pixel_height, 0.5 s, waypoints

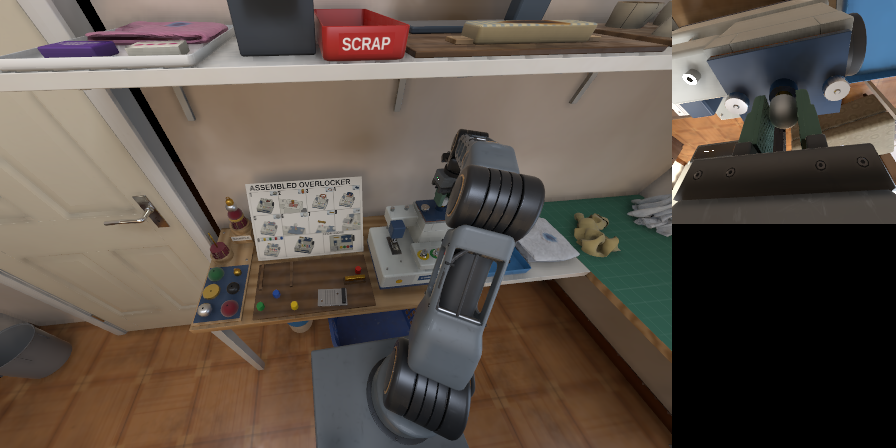R 348 475 551, 1 100 -1, 99 0 11, 26. Base. Camera 749, 0 73 68, 100 0 0

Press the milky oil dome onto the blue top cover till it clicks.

R441202261500501500474 B500500500
